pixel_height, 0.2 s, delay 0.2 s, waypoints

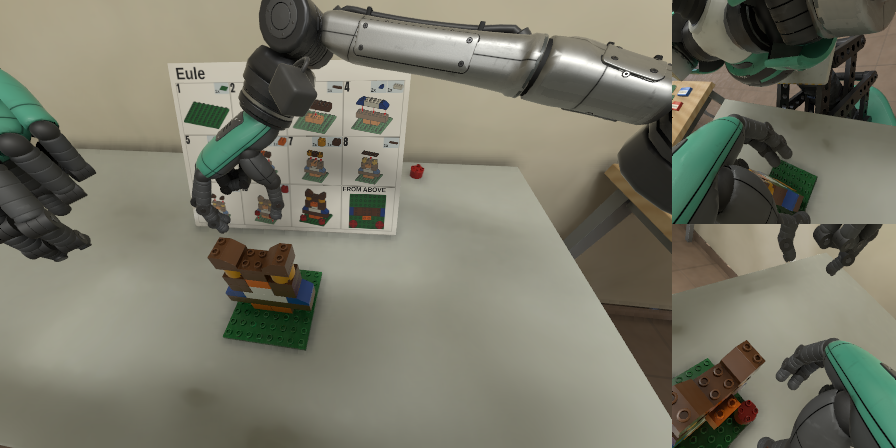R -132 240 236, 1 99 -10, -98 -1 -20, 56, tips 15 11 124, 24 82 125, 6 82 125, -10 40 63, -21 39 58. L -269 159 155, 1 100 0, -68 1 73, 54, tips 15 -12 124, 24 -81 125, 6 -81 125, -10 -40 66, -21 -39 60. Base. Head 8 30. Camera 381, -3 74 67, 100 4 0

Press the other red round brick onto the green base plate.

R273194170499519500499t500500500i500500500m500500500r500500502l500500501 L058222223500500500499i500500500m500500500r500500500l500500500 B500500500 E500500
